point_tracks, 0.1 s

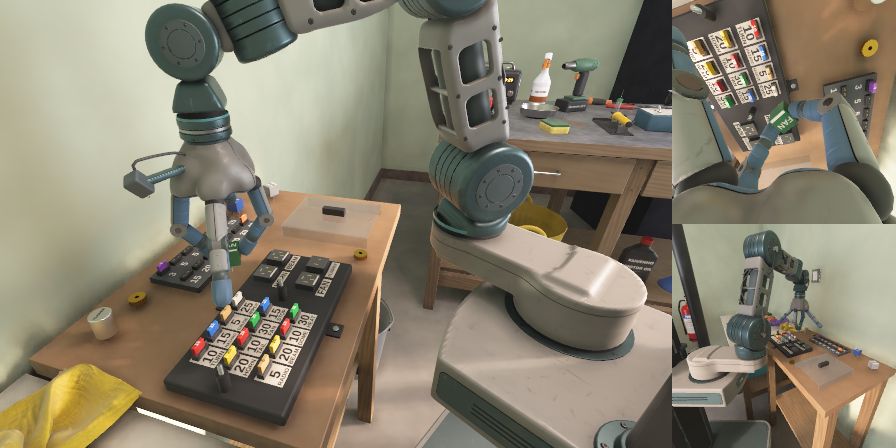R -154 33 500, 1 86 50, -22 -49 84, 160, tips 0 -126 136, 21 0 156, 0 127 135, -20 0 155. Base. Camera 387, -2 -87 -50
0: (212.5, 167.3, 0.439)
1: (225.5, 286.5, 0.424)
2: (230.0, 216.5, 0.576)
3: (0.000, -0.126, 0.136)
4: (0.021, 0.000, 0.156)
5: (0.000, 0.127, 0.135)
6: (-0.020, 0.000, 0.155)
base: (0.000, 0.000, 0.000)

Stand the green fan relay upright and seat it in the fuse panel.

0: (246.6, 164.6, 0.449)
1: (289.1, 273.2, 0.445)
2: (234.8, 218.7, 0.572)
4: (0.004, 0.000, 0.147)
5: (0.000, 0.128, 0.135)
6: (-0.003, 0.000, 0.146)
